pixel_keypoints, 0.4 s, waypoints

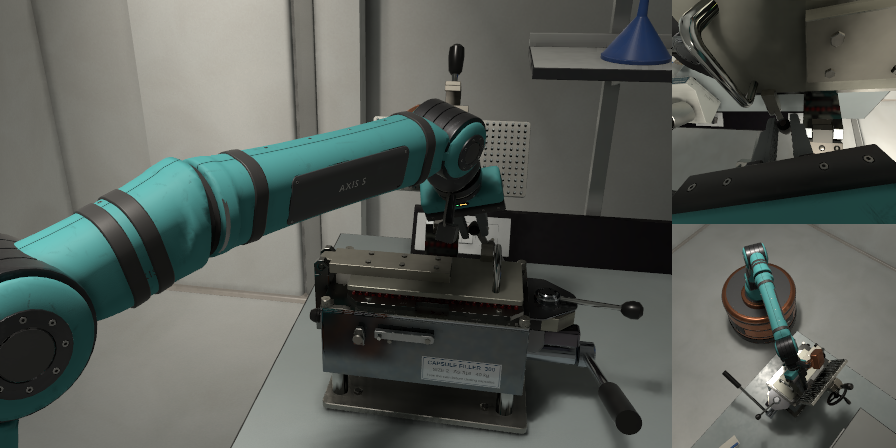R 210 7 1026, 33 51 79, -94 15 30, 18. Camera 1435, -2 -91 -41

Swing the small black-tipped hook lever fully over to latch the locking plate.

R657436485659503496645502489
